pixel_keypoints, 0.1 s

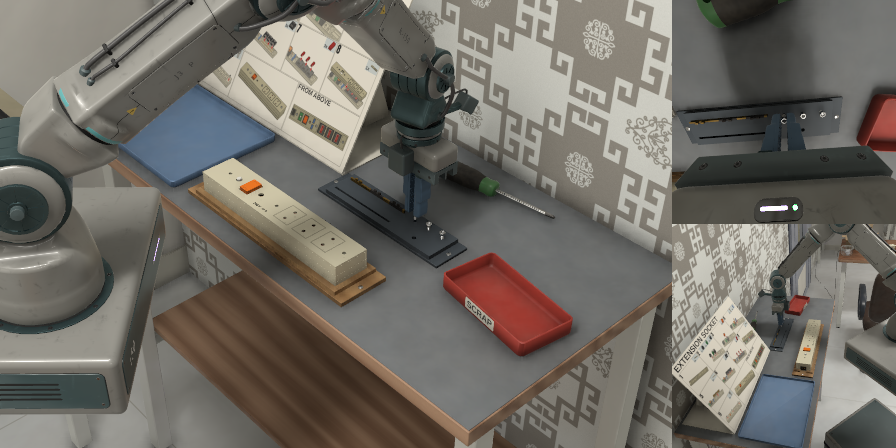R 118 -28 1546, 1 80 60, 65 45 -61, 8. Base. Camera 951, -1 -80 -60

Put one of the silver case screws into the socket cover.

R573338489565440488576448492
